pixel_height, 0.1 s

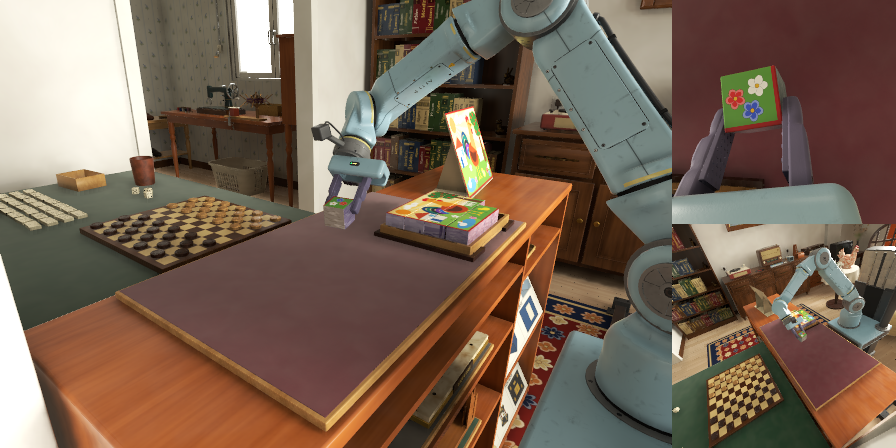R -4 217 703, -33 73 -60, -88 -1 48, 39. Base. Camera 309, 0 34 94, 100 0 0

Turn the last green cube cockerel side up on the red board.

R339207078487516508490 B500500500
